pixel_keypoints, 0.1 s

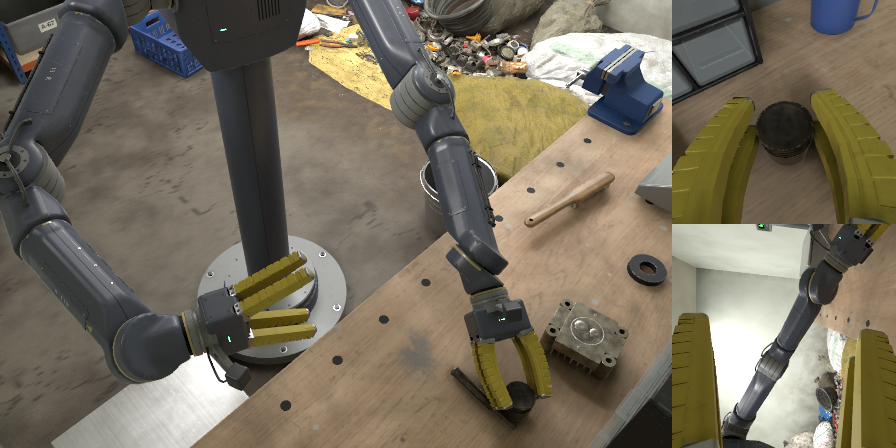R -36 102 855, 93 -28 24, 0 66 75, 110. L 297 281 951, 24 93 -27, -96 20 -18, 48. Camera 1824, 0 -66 -75

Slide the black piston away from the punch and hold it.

R394643500 L661634509661748510697738506
